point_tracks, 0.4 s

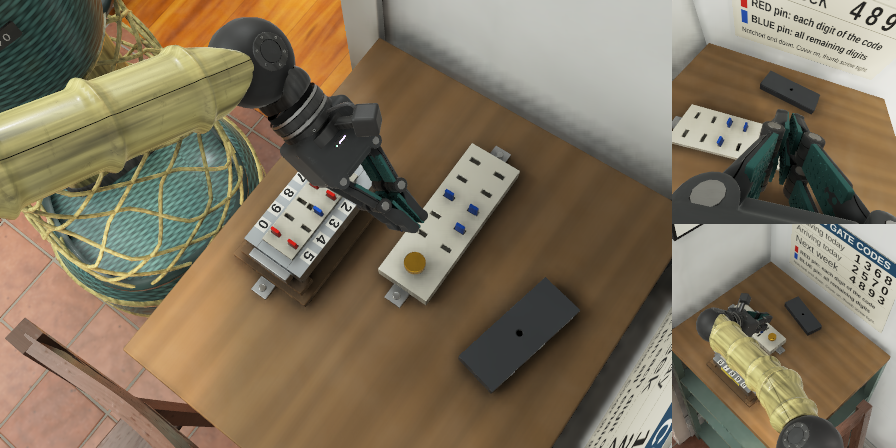R 71 -11 778, 67 63 39, -60 77 -22, 3. Camera 858, -11 -35 -93
0: (326.2, 139.0, 0.731)
1: (405.6, 204.8, 0.780)
2: (393.7, 220.6, 0.775)

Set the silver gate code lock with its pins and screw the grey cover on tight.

0: (244.4, 133.7, 0.745)
1: (326.3, 199.9, 0.794)
2: (315.6, 213.5, 0.790)
